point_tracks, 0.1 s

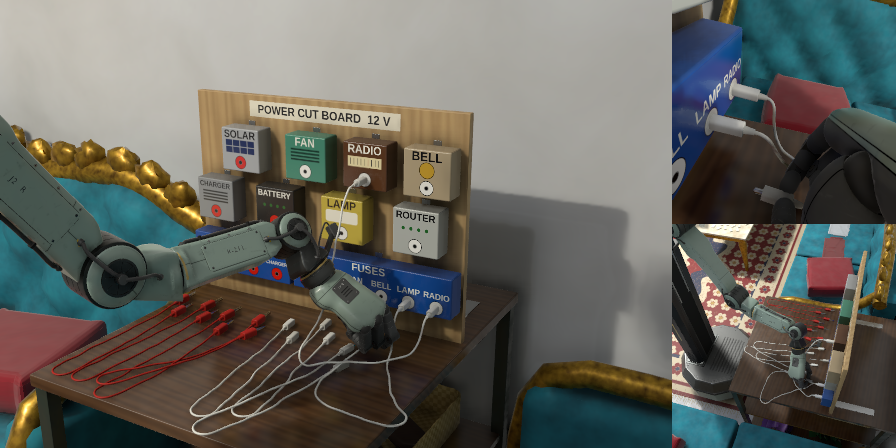R 68 219 1495, 21 78 59, 75 26 -61, 0, tips 22 43 128, 24 69 132, 8 54 75, -14 51 67. Base. Camera 694, -1 -95 -31
0: (359.3, 295.2, 1.424)
1: (367.8, 340.8, 1.501)
2: (376.3, 344.6, 1.489)
3: (0.022, 0.043, 0.128)
4: (0.024, 0.069, 0.132)
5: (0.008, 0.054, 0.075)
6: (-0.014, 0.051, 0.067)
base: (0.000, 0.000, 0.000)

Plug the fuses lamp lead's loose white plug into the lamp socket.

0: (348.5, 290.1, 1.393)
1: (358.5, 337.1, 1.469)
2: (367.3, 340.8, 1.457)
3: (0.024, 0.057, 0.121)
4: (0.027, 0.054, 0.123)
